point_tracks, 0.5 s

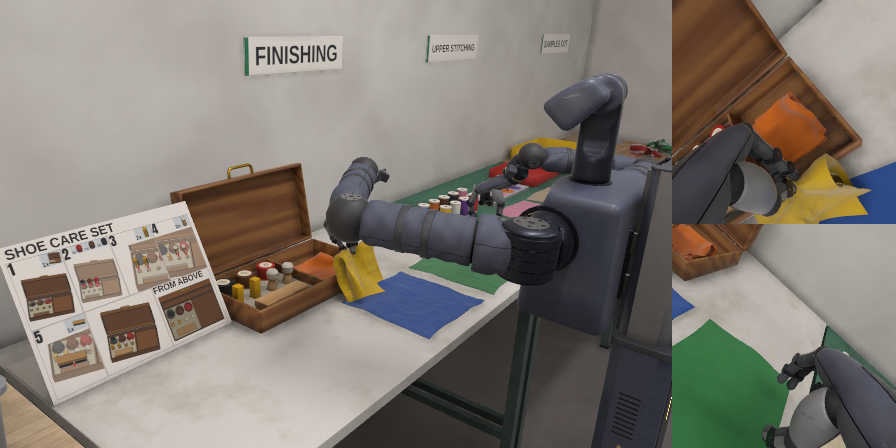R 432 -20 1737, -4 94 33, -82 -22 53, 51, tips 15 14 124, 23 80 125, 6 80 125, -10 40 66, -22 39 60. L 36 66 1554, 20 97 14, 75 -6 -66, 0, tips 14 -38 124, 24 -47 125, 6 -49 126, -10 -43 56, -22 -42 51. Base. Camera 680, 3 -94 -33
0: (488.9, 176.0, 1.698)
1: (495.7, 218.7, 1.719)
2: (472.5, 213.6, 1.756)
3: (0.015, 0.014, 0.124)
4: (0.023, 0.080, 0.125)
5: (0.006, 0.080, 0.125)
6: (-0.010, 0.040, 0.066)
7: (-0.022, 0.039, 0.060)
10: (339.8, 203.2, 1.538)
11: (351.8, 248.2, 1.548)
12: (345.9, 248.4, 1.561)
13: (0.014, -0.038, 0.124)
14: (0.024, -0.047, 0.125)
15: (0.006, -0.049, 0.126)
16: (-0.010, -0.043, 0.056)
17: (-0.022, -0.042, 0.051)
base: (0.000, 0.000, 0.000)

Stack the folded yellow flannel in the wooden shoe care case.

0: (489.0, 176.1, 1.698)
1: (495.7, 218.8, 1.719)
2: (472.5, 213.7, 1.756)
7: (-0.021, 0.039, 0.060)
10: (328.2, 206.7, 1.566)
11: (340.0, 250.9, 1.576)
12: (334.3, 251.1, 1.589)
13: (0.020, -0.074, 0.105)
14: (0.018, -0.030, 0.116)
15: (0.004, -0.029, 0.113)
